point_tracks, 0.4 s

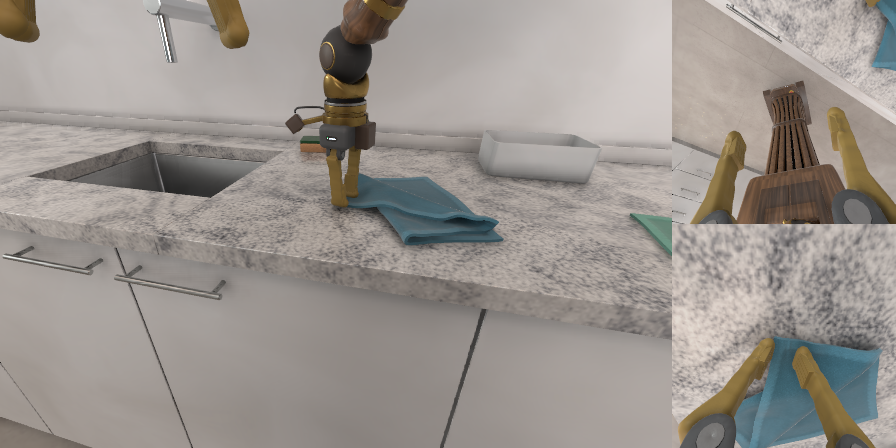R 16 -53 531, 1 86 51, 47 -45 76, 25. L -122 -124 190, -1 89 46, 86 -23 46, 100. Camera 1205, 1 -88 -47
0: (344.4, 120.7, 0.471)
1: (338.0, 197.4, 0.514)
2: (349.7, 187.6, 0.548)
10: (57.8, -305.5, 0.134)
11: (234.9, 27.8, 0.217)
12: (5.6, 13.7, 0.162)

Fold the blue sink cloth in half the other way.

0: (347.3, 121.5, 0.479)
1: (342.9, 195.1, 0.528)
2: (350.2, 189.0, 0.550)
10: (57.3, -306.2, 0.134)
11: (234.8, 27.7, 0.217)
12: (5.5, 13.7, 0.162)
